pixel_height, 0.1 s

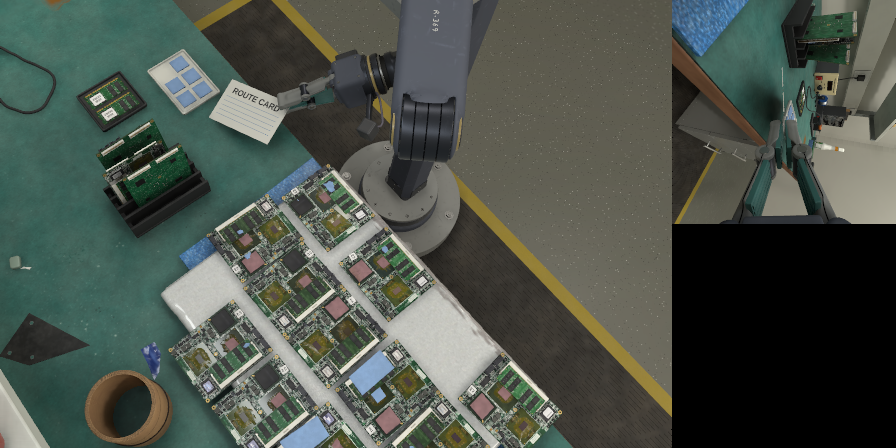R -40 873 559, -93 35 -14, -34 -94 -5, 2. Camera 925, 4 93 37, 100 -4 0

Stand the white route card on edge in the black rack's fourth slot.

R287101052500500500498
